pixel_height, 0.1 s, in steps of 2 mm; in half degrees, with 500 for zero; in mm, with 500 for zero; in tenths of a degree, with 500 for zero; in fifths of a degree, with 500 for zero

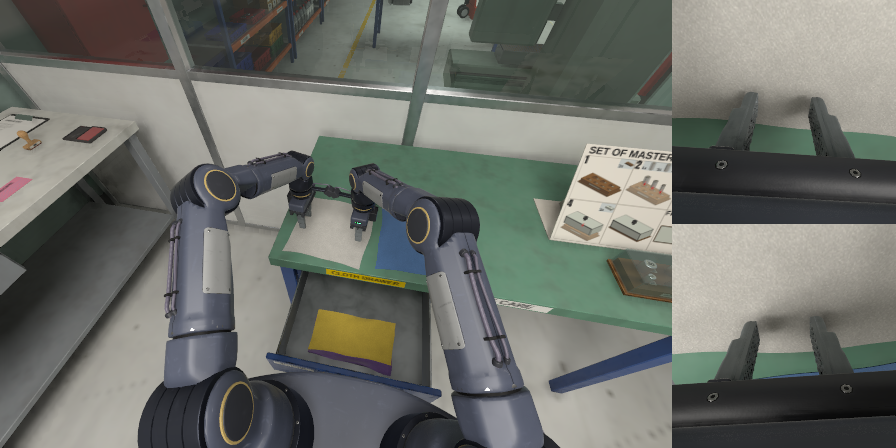R 78 712 562, 0 100 0, 27 0 96, 44. L -102 711 614, 0 100 0, -28 0 -96, 44. Base. Head 10 50. Camera 1586, 0 77 64, 100 0 0

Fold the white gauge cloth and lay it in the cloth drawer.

R360232434501500501500 L305219436 B500500500
